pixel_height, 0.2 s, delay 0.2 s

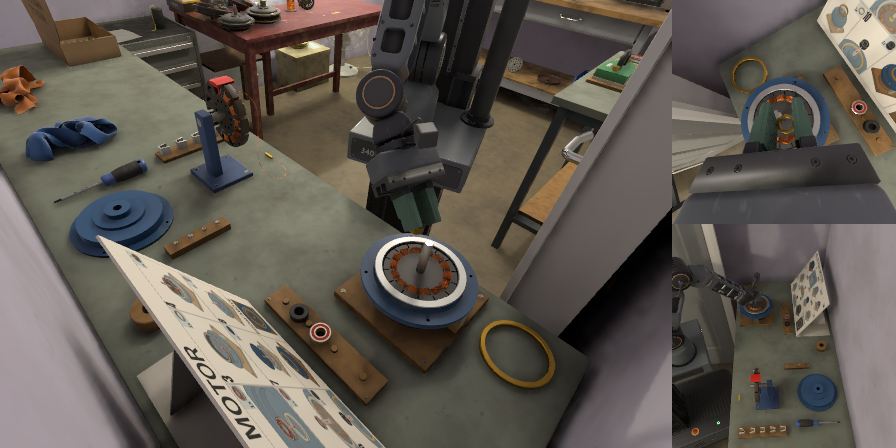R 143 357 400, 32 63 -71, -91 0 -41, 22. Base. Camera 547, 4 68 73, 100 -5 0

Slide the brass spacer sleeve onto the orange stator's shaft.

R425216181501501499478 B500500500
